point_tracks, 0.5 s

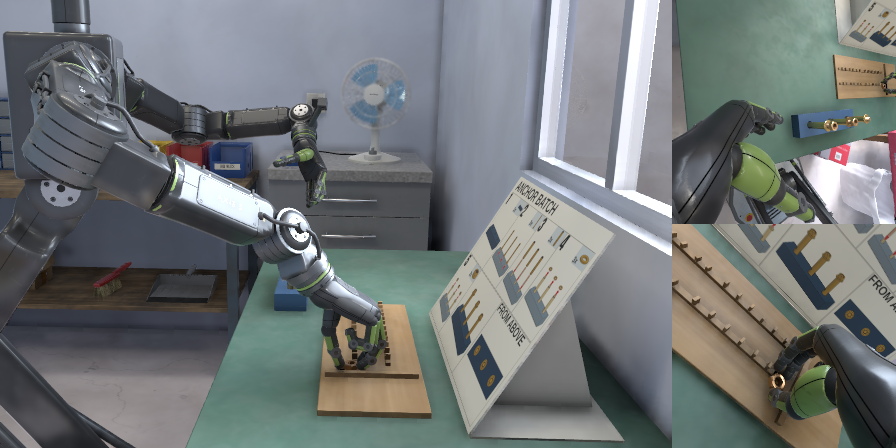R 22 201 980, -2 97 23, 99 -2 16, 18, tips 15 31 125, 23 66 125, 6 62 126, -10 40 66, -21 39 60. L -92 -100 1535, -48 52 -71, -73 -69 -2, 96, tips 15 12 123, 21 -106 124, 4 -106 125, -13 -107 122, -28 -104 102. Base. Camera 441, 2 -97 -23
0: (352.0, 281.3, 0.952)
1: (337.2, 358.9, 0.977)
2: (362.3, 357.6, 0.983)
3: (0.015, 0.031, 0.125)
4: (0.023, 0.066, 0.125)
5: (0.006, 0.062, 0.126)
6: (-0.010, 0.040, 0.066)
7: (-0.021, 0.039, 0.060)
10: (320.6, 156.6, 1.620)
11: (277.2, 162.8, 1.533)
12: (313.4, 197.2, 1.536)
13: (0.015, 0.012, 0.123)
14: (0.021, -0.106, 0.124)
15: (0.004, -0.106, 0.125)
16: (-0.013, -0.107, 0.122)
17: (-0.028, -0.104, 0.102)
base: (0.000, 0.000, 0.000)

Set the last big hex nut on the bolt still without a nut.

0: (351.9, 282.4, 0.952)
1: (342.9, 359.6, 0.978)
2: (356.2, 358.9, 0.982)
3: (0.016, 0.043, 0.121)
4: (0.022, 0.058, 0.123)
5: (0.006, 0.055, 0.122)
6: (-0.010, 0.040, 0.060)
7: (-0.020, 0.040, 0.054)
10: (320.7, 156.7, 1.619)
11: (277.3, 162.8, 1.533)
12: (313.5, 197.2, 1.536)
